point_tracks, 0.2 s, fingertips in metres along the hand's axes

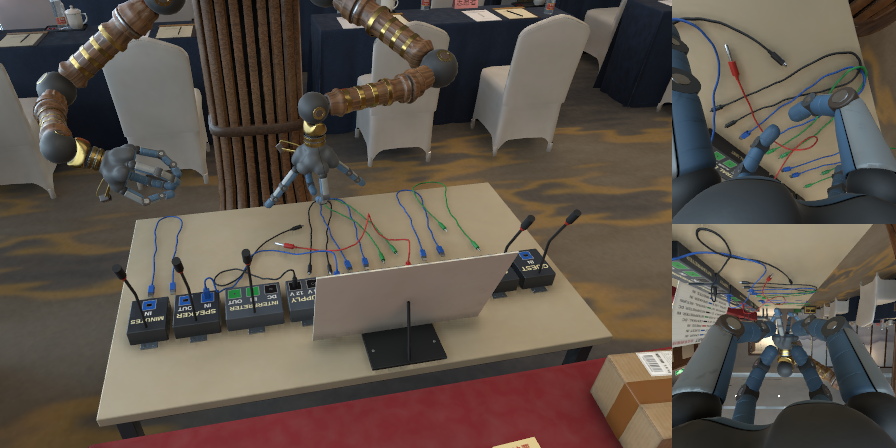R -444 -110 1387, 86 29 42, 20 -95 24, 38, tips 0 -28 179, 28 0 179, 0 29 179, -28 0 179. L -57 -77 1509, 0 81 59, -39 -55 74, 24, tips 0 22 163, 145 0 159, 0 -22 163, -146 0 157. Base. Camera 965, 0 -80 -60
0: (124.9, 167.6, 1.337)
1: (167.8, 192.4, 1.380)
2: (173.7, 172.5, 1.394)
3 thumb: (0.000, -0.028, 0.179)
4 index: (0.028, 0.000, 0.179)
5 middle: (0.000, 0.029, 0.179)
6 ring: (-0.028, 0.000, 0.179)
10: (314.3, 161.1, 1.438)
11: (312.8, 193.1, 1.526)
12: (318.2, 200.7, 1.493)
13 thumb: (0.000, 0.022, 0.163)
14 index: (0.145, 0.000, 0.159)
15 middle: (0.000, -0.022, 0.163)
16 ring: (-0.146, 0.000, 0.157)
base: (0.000, 0.000, 0.000)

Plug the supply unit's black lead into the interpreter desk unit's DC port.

0: (125.2, 167.6, 1.337)
1: (168.0, 192.3, 1.380)
2: (173.9, 172.5, 1.394)
3 thumb: (0.000, -0.028, 0.178)
6 ring: (-0.028, 0.000, 0.178)
10: (302.0, 161.0, 1.451)
11: (300.4, 192.6, 1.538)
12: (306.7, 200.0, 1.507)
14 index: (0.146, 0.000, 0.157)
16 ring: (-0.146, 0.000, 0.158)
